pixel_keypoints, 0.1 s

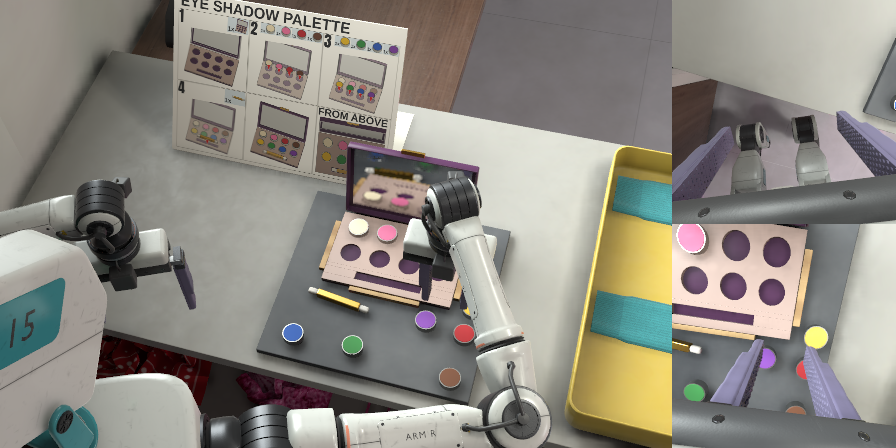R 174 113 1528, 6 55 83, 95 21 -21, 50. L -291 126 1475, 7 56 82, 99 -16 3, 128. Base. Camera 1404, -7 -56 -82

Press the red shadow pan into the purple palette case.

R626577489600628490645643489 L291559500358610500262633500 B500500500
